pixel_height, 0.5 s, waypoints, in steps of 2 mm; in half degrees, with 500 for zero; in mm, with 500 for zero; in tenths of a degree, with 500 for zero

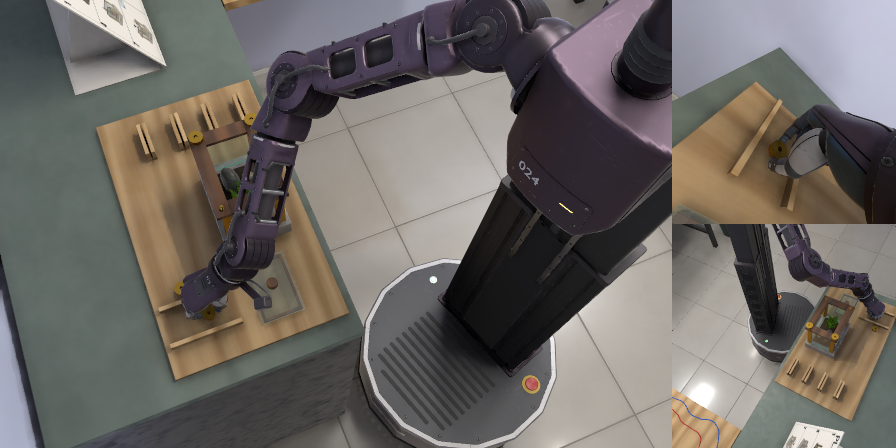R -193 1183 371, 1 100 0, -93 1 -36, 12, tips 12 22 105, 13 57 105, 5 36 62, -8 34 56, -18 33 50. Base. Camera 2066, 2 91 42, 100 -2 0

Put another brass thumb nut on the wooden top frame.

R208310441500500500488t501509497i501491497m500500497r500500497l501500498 B500500500
